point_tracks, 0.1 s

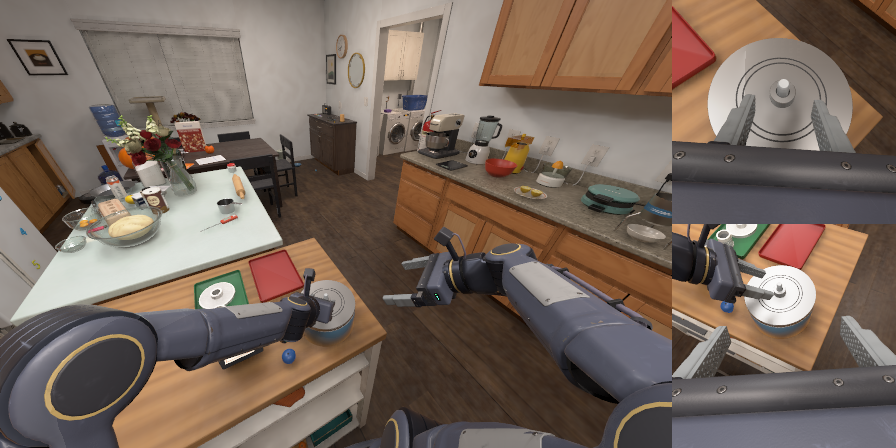R 148 134 542, -65 26 71, 54 -50 68, 110. L -43 230 693, 22 16 96, 95 17 -25, 56. Base. Camera 729, 0 -83 -56
0: (450.0, 275.2, 0.456)
1: (387.8, 300.7, 0.498)
2: (407.5, 263.1, 0.585)
10: (307.2, 307.9, 0.578)
11: (332.8, 303.3, 0.684)
12: (309.1, 296.9, 0.703)
base: (0.000, 0.000, 0.000)

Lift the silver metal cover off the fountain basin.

0: (450.1, 275.2, 0.456)
1: (387.9, 300.7, 0.498)
2: (407.6, 263.0, 0.586)
10: (307.9, 307.3, 0.583)
11: (333.2, 302.8, 0.689)
12: (309.6, 296.5, 0.708)
